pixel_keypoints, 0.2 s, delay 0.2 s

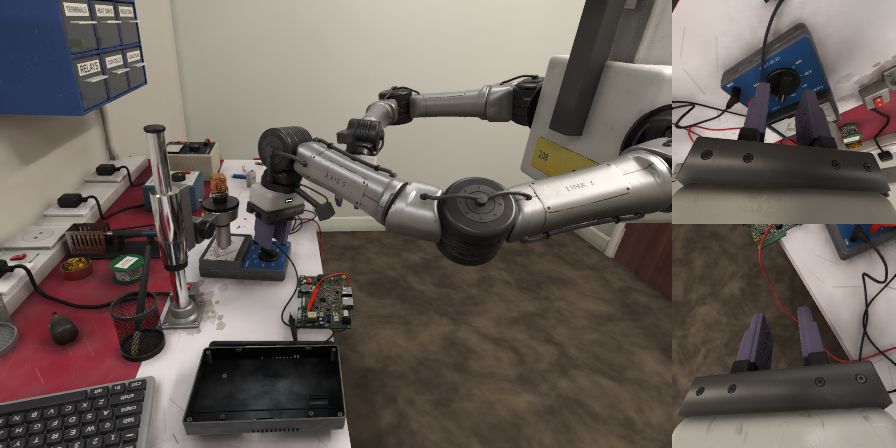R 26 -53 871, -23 90 -37, -96 -16 21, 30. L -122 24 752, -22 89 41, -64 19 -75, 30. Base. Camera 438, 5 -89 -45

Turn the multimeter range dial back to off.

R522394500522465500500460500 L442447513426537519440530506
